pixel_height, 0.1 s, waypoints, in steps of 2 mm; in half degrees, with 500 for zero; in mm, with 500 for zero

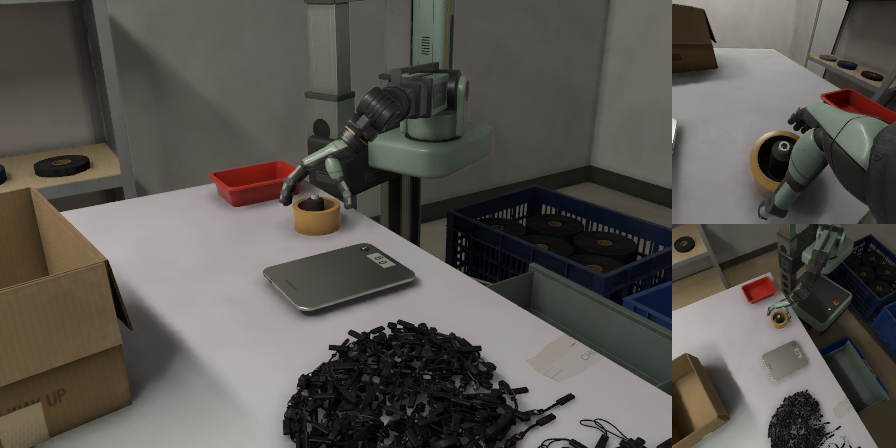R -56 459 1236, -12 90 -41, -96 0 28, 96, tips 15 -20 118, 21 117 117, 4 114 121, -12 115 117. Camera 1269, -1 38 93, 100 3 0

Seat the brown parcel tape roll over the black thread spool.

R316168440500500500500t500499500i500498501m500501499r500501499
